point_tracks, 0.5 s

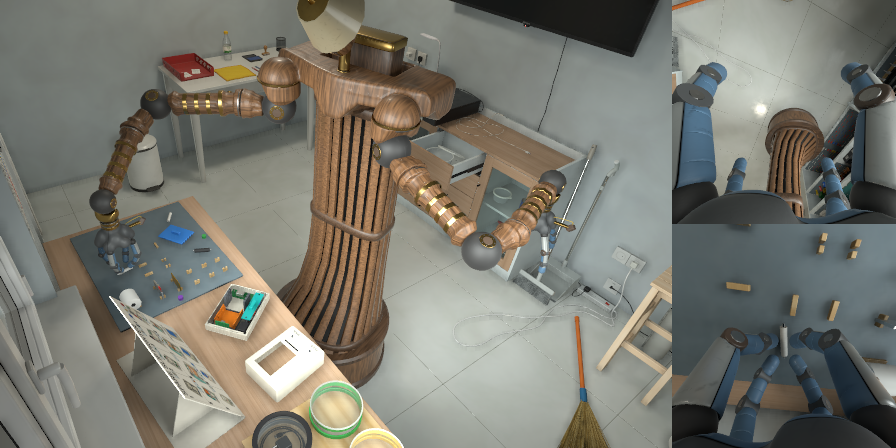R -788 146 1729, -5 78 62, 3 62 -78, 30, tips 0 -25 179, 25 0 179, 0 25 179, -24 0 179. L 683 86 1690, -6 78 62, 23 61 -75, 195, tips 0 110 179, 110 0 179, 0 -110 179, -110 0 179. Base. Camera 1279, 6 -79 -62
0: (114.1, 237.9, 1.655)
1: (124.2, 258.0, 1.749)
2: (119.7, 267.3, 1.710)
3: (0.000, -0.025, 0.179)
4: (0.025, 0.000, 0.179)
5: (0.000, 0.025, 0.179)
6: (-0.024, 0.000, 0.179)
10: (534.9, 220.8, 1.616)
11: (540.9, 267.3, 1.609)
12: (508.7, 228.4, 1.771)
13: (0.000, 0.110, 0.179)
14: (0.110, 0.000, 0.179)
15: (0.000, -0.110, 0.179)
16: (-0.110, 0.000, 0.179)
base: (0.000, 0.000, 0.000)

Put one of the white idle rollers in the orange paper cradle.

0: (114.0, 238.0, 1.655)
1: (129.0, 248.1, 1.793)
2: (114.5, 278.4, 1.666)
3: (0.000, -0.087, 0.186)
4: (0.125, 0.000, 0.173)
5: (0.000, 0.094, 0.184)
6: (-0.122, 0.000, 0.175)
10: (534.9, 220.8, 1.616)
11: (540.8, 267.4, 1.609)
12: (508.7, 228.4, 1.771)
